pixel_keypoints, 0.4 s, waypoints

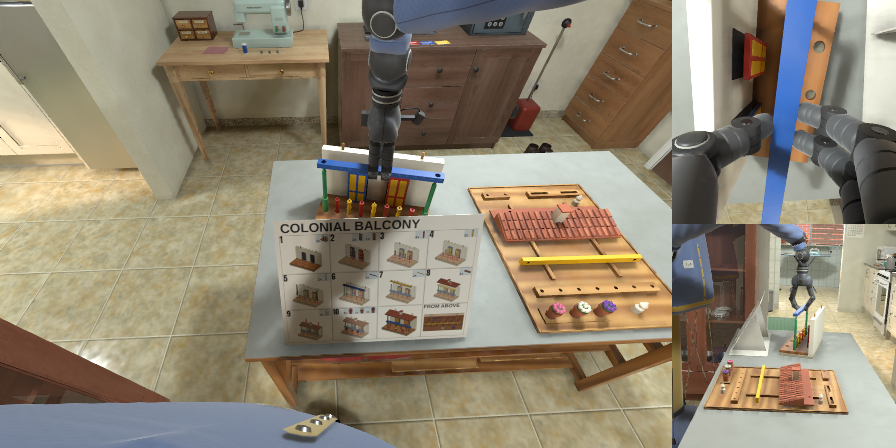R 111 -144 756, 4 62 79, -14 78 -61, 17, tips 0 -20 177, 15 20 177, -15 18 178. Base. Camera 1482, 0 -65 -76

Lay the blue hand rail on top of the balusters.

R546360513543415505542425517t500516494i500490497m500489495 B500501500
